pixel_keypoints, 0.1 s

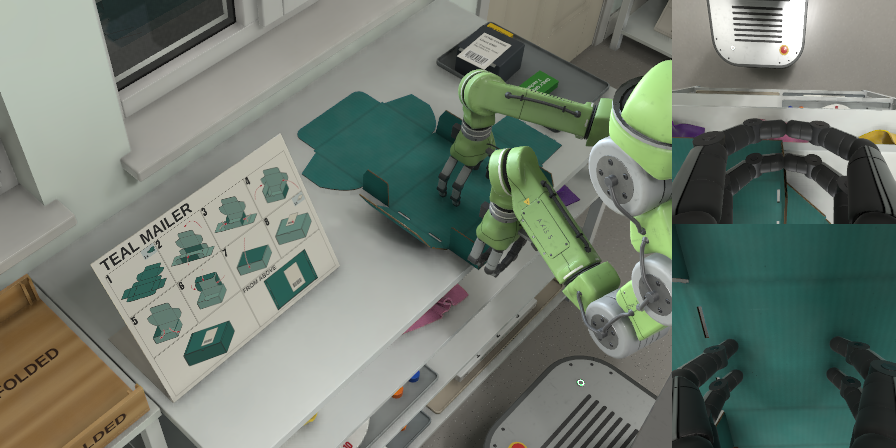R 278 -88 1853, -1 64 77, -70 54 -46, 93, tips 19 -54 146, 18 55 146, -18 55 147, -18 -54 147. L 303 75 1666, 1 65 76, -69 55 -47, 0, tips 18 8 131, 18 -5 131, -18 -6 131, -18 6 131. Base. Camera 1370, 0 -65 -76

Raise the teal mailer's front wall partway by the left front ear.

R636384506647422506612466504t500500500i500501501m500500500r500506501 L662511514650575513657566513t500499499i500503498m500503498r500496498 B500500500
